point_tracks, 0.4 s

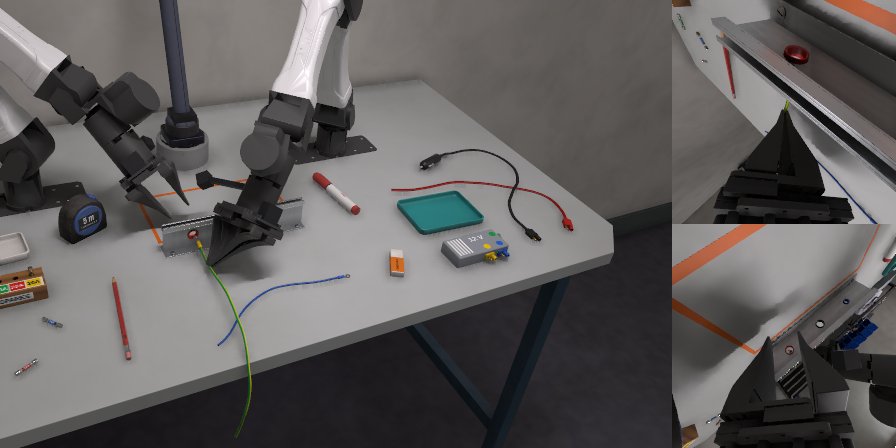R -273 -30 1189, 58 78 23, 79 -61 6, 34. L -195 56 1102, -40 91 -10, 62 35 70, 2. Camera 1533, 11 -81 -58
0: (129.3, 148.8, 1.162)
1: (162.0, 215.2, 1.188)
2: (187.7, 196.0, 1.191)
10: (242.7, 189.3, 1.114)
11: (216.6, 260.4, 1.110)
12: (206.1, 256.0, 1.094)

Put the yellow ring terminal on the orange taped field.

0: (129.3, 148.8, 1.162)
1: (162.1, 215.2, 1.188)
2: (187.8, 195.9, 1.191)
10: (240.7, 187.1, 1.120)
11: (213.5, 257.3, 1.115)
12: (204.1, 253.2, 1.101)
